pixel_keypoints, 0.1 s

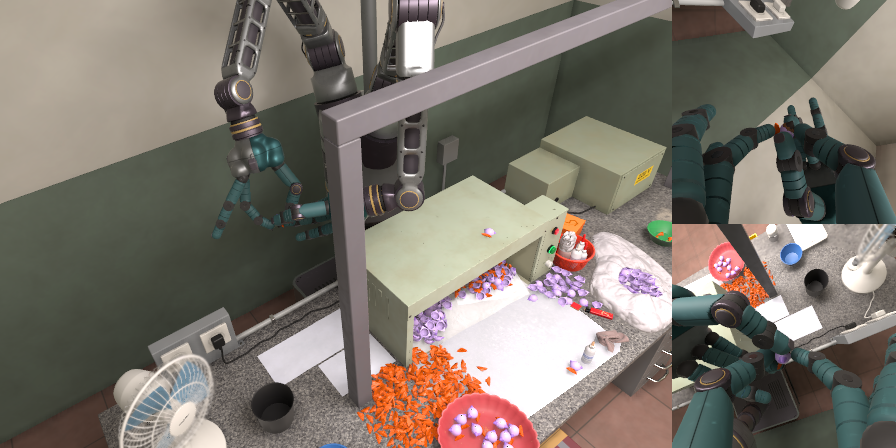R -163 -17 1370, 29 92 28, -95 30 0, 27, tips 0 -31 232, 37 164 207, 0 24 235, -37 164 207. L -139 -10 1375, -95 21 24, -27 -9 -96, 31, tips 0 32 232, 37 -125 232, 0 -28 234, -37 -125 232. Camera 1293, -7 -77 -63

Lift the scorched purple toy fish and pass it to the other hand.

R426428500446486500436492500t500513496i500490508m500484494r500490508 L490480500447492505451495495t500493498i500500500m500509498r500500500
